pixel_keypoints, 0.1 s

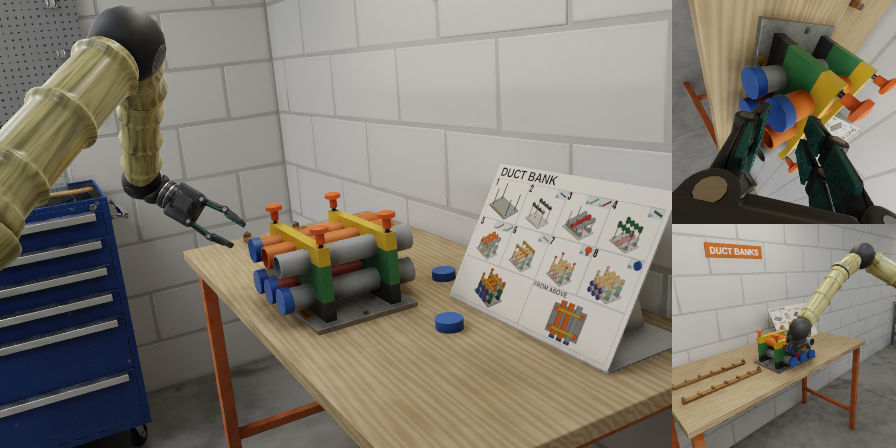R -233 16 1421, 87 49 -4, 49 -86 11, 42. Base. Camera 526, -10 -96 -25

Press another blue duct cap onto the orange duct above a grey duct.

R355467513390524501406492512 B500500500
